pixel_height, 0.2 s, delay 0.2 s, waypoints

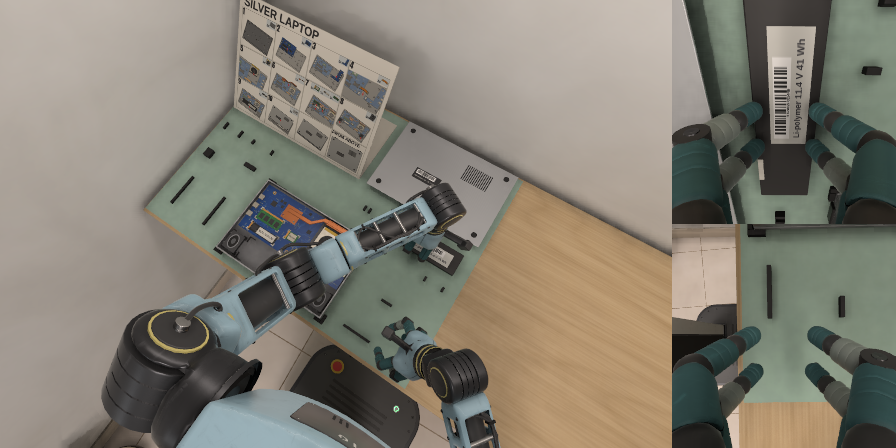R 75 842 33, -35 91 24, 56 0 83, 38, tips 19 -27 131, 19 27 131, -19 27 131, -19 -27 131. L 162 894 269, 0 100 0, -56 0 -83, 37, tips 19 28 131, 19 -26 131, -19 -26 131, -19 28 131. Base. Camera 916, -5 94 33, 100 5 0

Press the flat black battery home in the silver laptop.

R391344075500500500499i500500500m500500500r500499500 L423239039499500500485t500472489i500539480m500539480r500459480 B500500500
